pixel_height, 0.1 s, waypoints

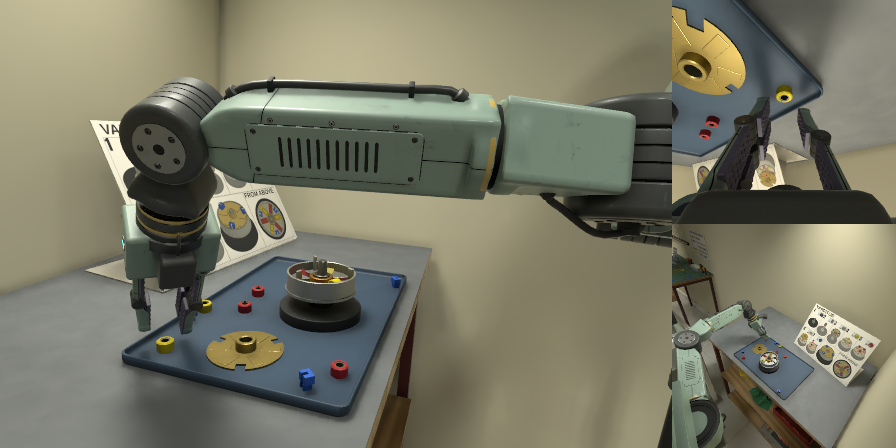R -188 220 464, -25 86 44, -87 0 -49, 31. Base. Camera 273, 1 22 98, 100 -5 0

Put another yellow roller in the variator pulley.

R164321041500501500500 B500500500
